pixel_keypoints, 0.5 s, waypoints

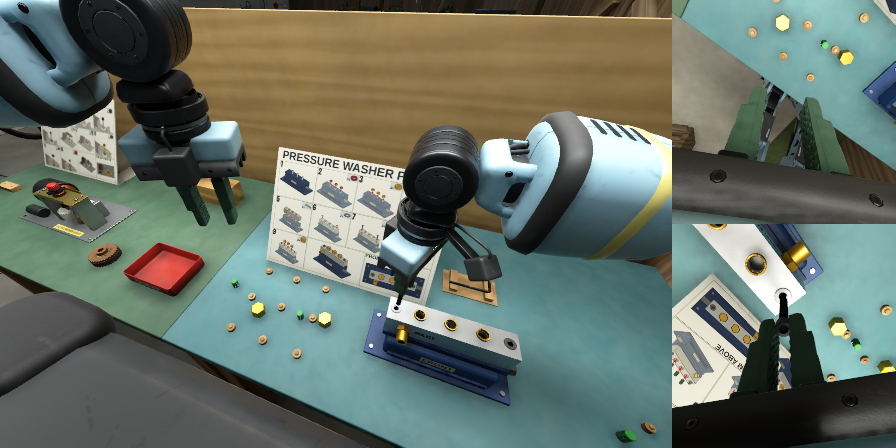R 110 95 404, 0 73 68, -71 48 -52, 10. L -168 -13 353, 0 73 68, 100 -6 6, 28. Base. Camera 545, 0 -73 -68

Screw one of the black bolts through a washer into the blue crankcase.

R581519540568589526561600539 L345359501398483500363486501 B500500500
